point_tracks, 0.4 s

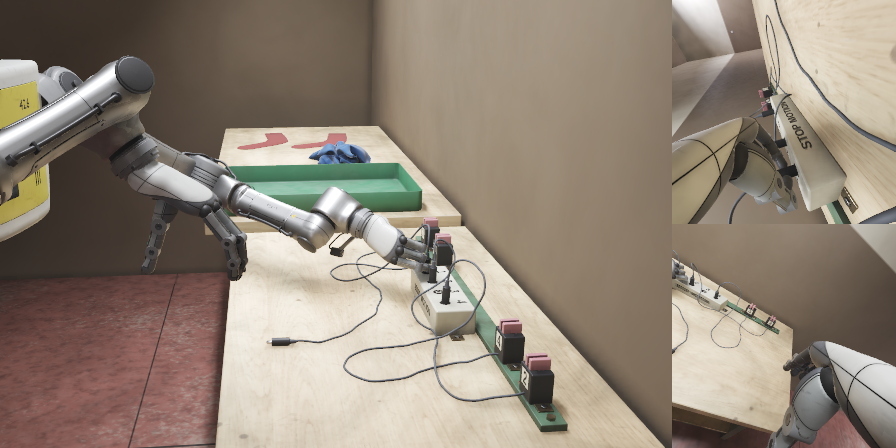R -193 54 1034, 0 96 29, 99 4 -13, 104, tips 9 -10 133, 25 112 135, 7 113 135, -11 113 131. L 191 84 1572, 90 36 25, -16 -26 95, 3, tips 17 -36 122, 19 -63 123, 7 -48 68, -11 -47 60. Base. Camera 599, 0 -96 -29
0: (187.7, 176.7, 1.000)
1: (148.7, 261.2, 1.042)
2: (237.1, 265.3, 1.027)
3: (0.009, -0.010, 0.133)
4: (0.025, 0.112, 0.135)
5: (0.007, 0.113, 0.135)
6: (-0.011, 0.113, 0.131)
10: (376.2, 243.2, 1.542)
11: (426.2, 262.3, 1.583)
12: (429.3, 265.8, 1.561)
13: (0.017, -0.036, 0.122)
14: (0.019, -0.063, 0.123)
15: (0.007, -0.048, 0.068)
16: (-0.011, -0.047, 0.060)
base: (0.000, 0.000, 0.000)

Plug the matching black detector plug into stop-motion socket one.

0: (188.1, 177.1, 1.000)
1: (149.0, 261.5, 1.043)
2: (237.5, 265.7, 1.027)
10: (370.7, 240.5, 1.537)
11: (420.1, 260.8, 1.581)
12: (423.6, 264.8, 1.555)
13: (0.017, -0.034, 0.121)
14: (0.019, -0.066, 0.123)
